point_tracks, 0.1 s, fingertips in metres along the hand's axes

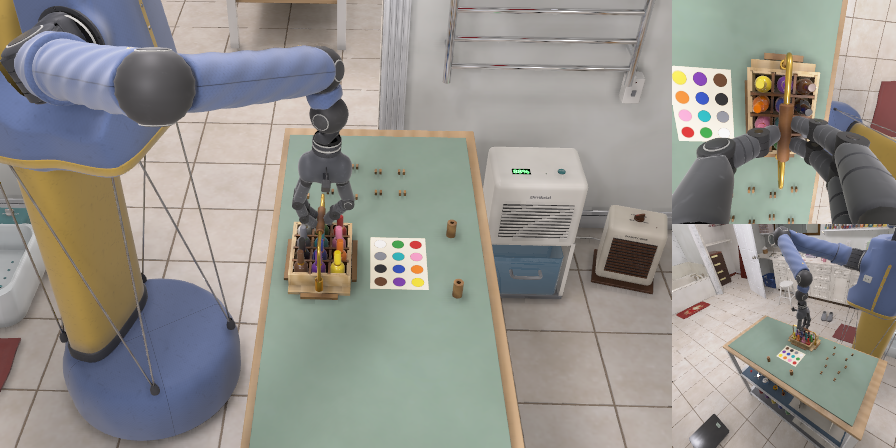R -31 -16 1794, -7 76 65, -100 -7 -2, 10, tips 0 -15 175, 15 17 177, -15 17 178. Base. Camera 1309, 0 -75 -66
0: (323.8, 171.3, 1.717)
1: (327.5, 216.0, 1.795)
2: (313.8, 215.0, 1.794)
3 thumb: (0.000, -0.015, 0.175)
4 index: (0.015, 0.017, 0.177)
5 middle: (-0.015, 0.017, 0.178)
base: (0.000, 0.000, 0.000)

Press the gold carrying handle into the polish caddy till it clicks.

0: (323.5, 173.1, 1.721)
1: (324.9, 217.4, 1.798)
2: (315.8, 216.7, 1.798)
3 thumb: (0.000, 0.020, 0.154)
4 index: (0.015, -0.014, 0.161)
5 middle: (-0.015, -0.016, 0.161)
